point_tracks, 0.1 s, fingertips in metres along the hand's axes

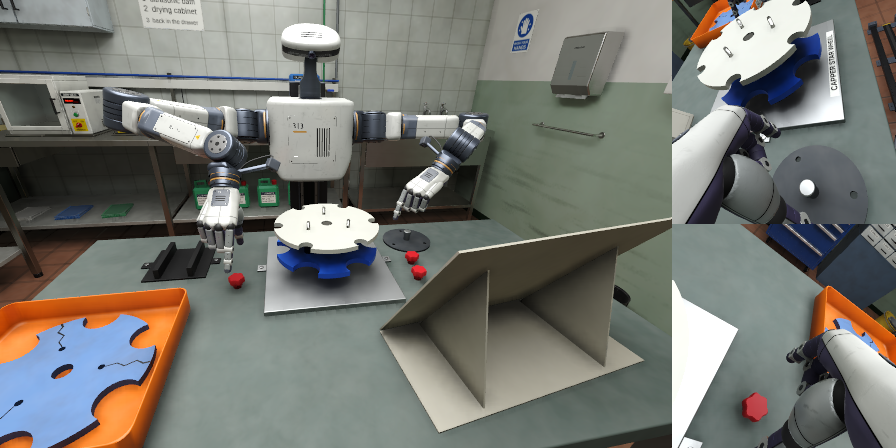R -219 62 645, -1 90 44, 6 44 -90, 67, tips 15 -9 124, 15 102 125, 6 44 74, -10 40 66, -22 39 59. L 212 -34 859, -13 82 56, 82 -23 52, 68, tips 16 9 124, 15 -103 124, 6 -44 74, -10 -40 66, -22 -39 59. Base. Camera 420, 3 -90 -44
0: (224.5, 199.5, 0.592)
1: (237.6, 241.7, 0.684)
2: (227.6, 262.9, 0.606)
3 thumb: (0.015, -0.009, 0.124)
4 index: (0.015, 0.102, 0.125)
5 middle: (0.006, 0.044, 0.074)
6 ring: (-0.010, 0.040, 0.066)
7 little: (-0.022, 0.039, 0.059)
10: (421.1, 172.9, 0.792)
11: (419.2, 208.0, 0.882)
12: (398.0, 214.3, 0.836)
13 thumb: (0.016, 0.009, 0.124)
14 index: (0.015, -0.103, 0.124)
15 middle: (0.006, -0.044, 0.074)
16 ring: (-0.010, -0.040, 0.066)
17 little: (-0.022, -0.039, 0.059)
base: (0.000, 0.000, 0.000)

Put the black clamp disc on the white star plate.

0: (226.7, 209.0, 0.603)
1: (239.1, 249.4, 0.694)
2: (228.3, 271.3, 0.615)
3 thumb: (0.015, -0.009, 0.125)
5 middle: (0.006, 0.044, 0.073)
7 little: (-0.021, 0.039, 0.059)
10: (418.9, 181.8, 0.803)
11: (418.8, 216.0, 0.891)
12: (396.1, 221.8, 0.851)
13 thumb: (0.016, 0.010, 0.124)
14 index: (0.015, -0.103, 0.125)
16 ring: (-0.010, -0.041, 0.065)
17 little: (-0.021, -0.039, 0.059)
